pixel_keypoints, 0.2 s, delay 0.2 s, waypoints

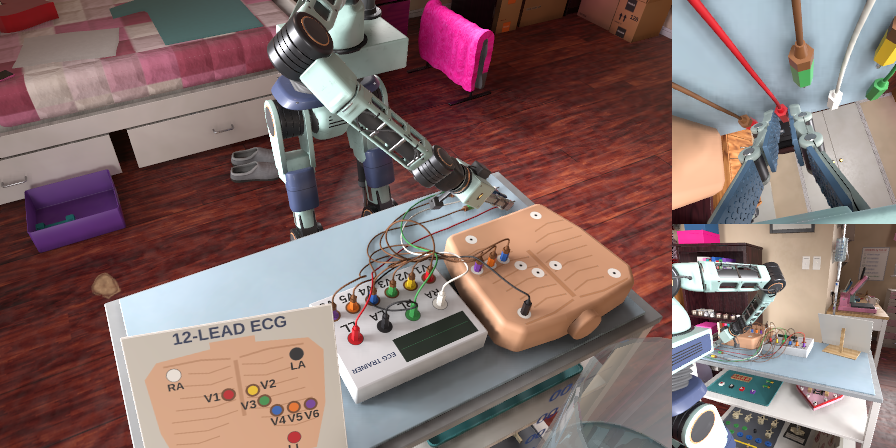R 396 -55 1257, 72 22 66, -42 -63 66, 13. Base. Camera 860, 0 -72 -69

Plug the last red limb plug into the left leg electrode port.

R639434488668458492663451486
